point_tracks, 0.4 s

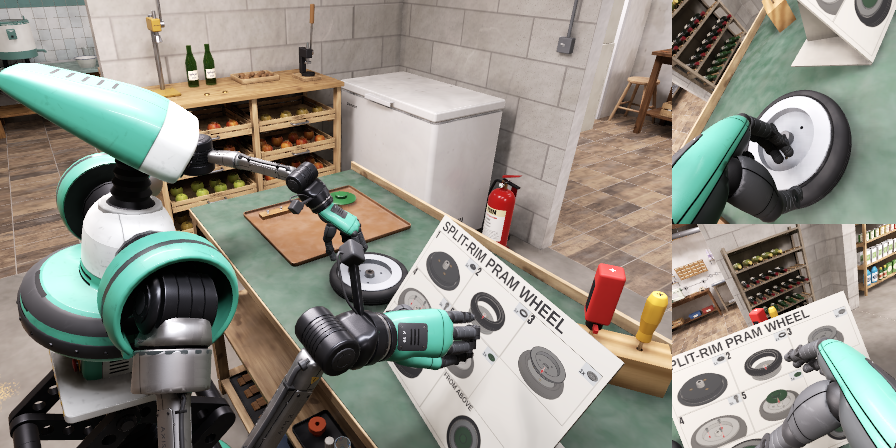R 137 140 710, 23 11 97, 97 3 -24, 96, tips 15 -12 123, 21 106 124, 4 106 125, -13 107 122, -28 104 102. L 18 82 1178, 0 88 48, -96 -12 24, 34, tips 15 -22 124, 24 -71 125, 7 -72 125, -10 -40 65, -21 -40 58. Base. Camera 1523, 0 -88 -48
0: (423.2, 326.1, 0.594)
1: (388.4, 315.1, 0.724)
2: (468.3, 320.9, 0.696)
3: (0.015, -0.012, 0.123)
4: (0.021, 0.106, 0.124)
5: (0.004, 0.106, 0.125)
6: (-0.013, 0.107, 0.122)
7: (-0.028, 0.104, 0.102)
10: (342.6, 213.1, 1.121)
11: (331.8, 255.1, 1.184)
12: (353.2, 258.2, 1.171)
13: (0.015, -0.022, 0.124)
14: (0.024, -0.071, 0.125)
15: (0.007, -0.072, 0.125)
16: (-0.010, -0.040, 0.065)
17: (-0.021, -0.040, 0.058)
base: (0.000, 0.000, 0.000)

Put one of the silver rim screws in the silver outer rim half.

0: (423.2, 326.3, 0.594)
1: (388.4, 315.2, 0.724)
2: (468.3, 321.0, 0.696)
10: (343.0, 196.2, 1.099)
11: (332.0, 239.8, 1.163)
12: (353.7, 242.8, 1.151)
13: (0.015, -0.023, 0.124)
14: (0.024, -0.072, 0.125)
16: (-0.010, -0.041, 0.066)
17: (-0.021, -0.040, 0.059)
